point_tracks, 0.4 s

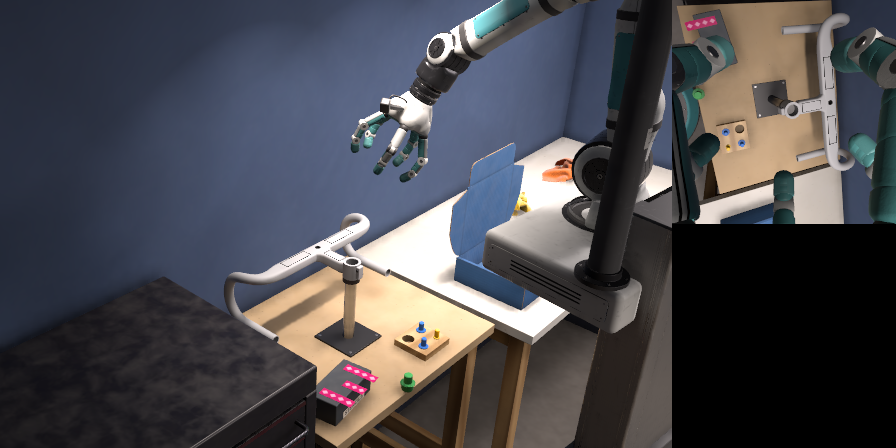R 94 -134 1736, -50 78 38, 13 -37 92, 106, tips 0 -62 147, 57 -19 147, 35 48 147, -35 48 147, -57 -19 147. Base. Camera 1251, 4 -88 -47
0: (412.2, 108.9, 1.690)
1: (378.2, 166.8, 1.678)
2: (383.1, 148.5, 1.794)
3: (0.000, -0.062, 0.147)
4: (0.057, -0.019, 0.147)
5: (0.035, 0.048, 0.147)
6: (-0.035, 0.048, 0.147)
7: (-0.057, -0.019, 0.147)
base: (0.000, 0.000, 0.000)

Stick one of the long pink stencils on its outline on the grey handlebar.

0: (392.7, 143.3, 1.681)
1: (355.2, 199.6, 1.667)
2: (372.0, 186.6, 1.782)
4: (0.058, -0.019, 0.146)
5: (0.036, 0.049, 0.146)
6: (-0.036, 0.049, 0.146)
7: (-0.058, -0.019, 0.146)
